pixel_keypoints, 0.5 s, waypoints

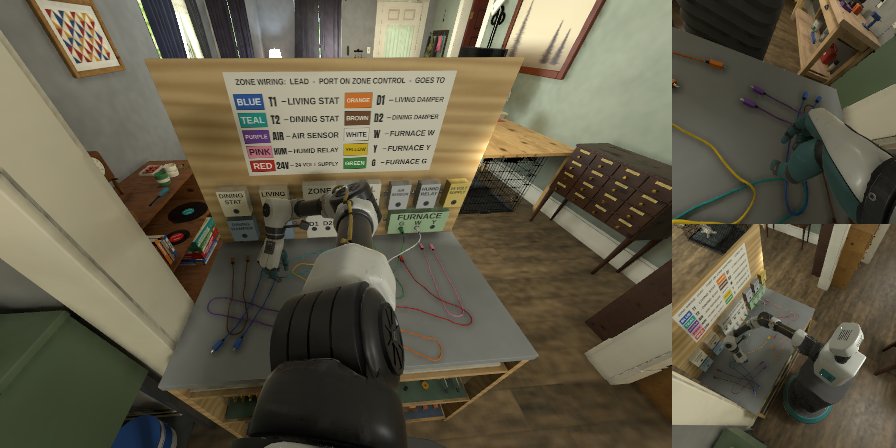R -182 169 776, 13 70 70, -34 69 -64, 18, tips 15 24 125, 15 70 126, 6 44 74, -10 40 66, -21 39 60. Base. Head -83 39. Camera 1554, 0 -77 -63

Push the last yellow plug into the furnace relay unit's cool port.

R469556488494574469493593452t500500500i500500500m500500500r500500500l501500499 B500500500 E501500
